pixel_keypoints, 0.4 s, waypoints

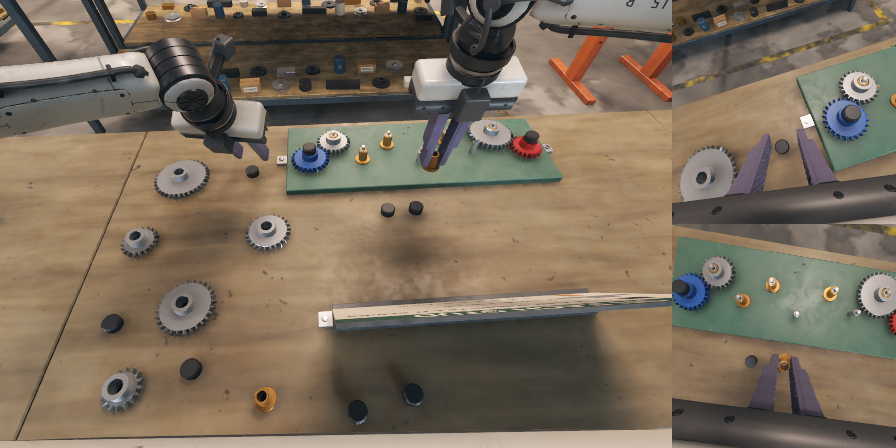R 162 -113 540, -1 45 89, 100 -6 4, 17. L -163 -138 626, 5 11 99, 99 9 -6, 40. Base. Camera 1302, 0 -59 -81

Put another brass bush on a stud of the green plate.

R612275619585359598596359597 L390372530428407525399403524 B500500500
